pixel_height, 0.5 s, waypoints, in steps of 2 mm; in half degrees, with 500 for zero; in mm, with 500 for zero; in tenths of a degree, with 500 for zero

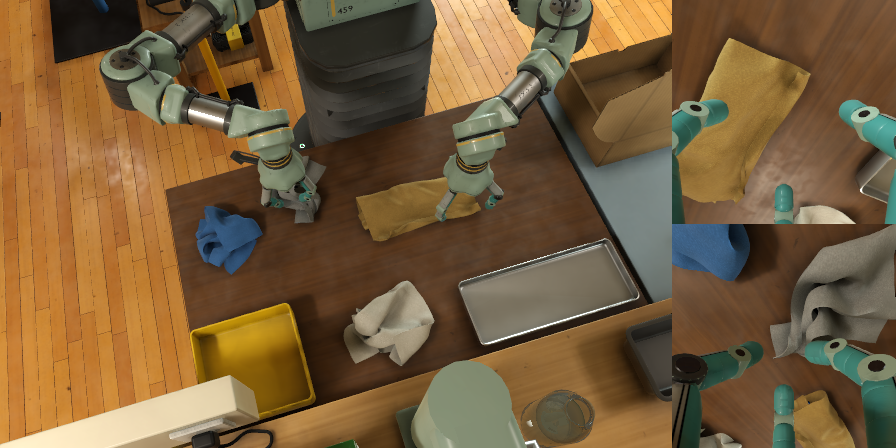R -177 1040 551, 0 100 0, 71 0 70, 41, tips 0 -28 147, 25 14 146, -25 14 147. L 187 1067 540, 0 100 0, 96 0 -29, 100, tips 0 58 146, 50 -29 147, -51 -29 147. Base. Camera 1953, -7 91 42, 100 7 0

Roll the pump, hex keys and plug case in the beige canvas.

R283186457500511500501t500500500i501500500m500500500 L443194441499423500501t500500500i500500500m500500500 B500500500
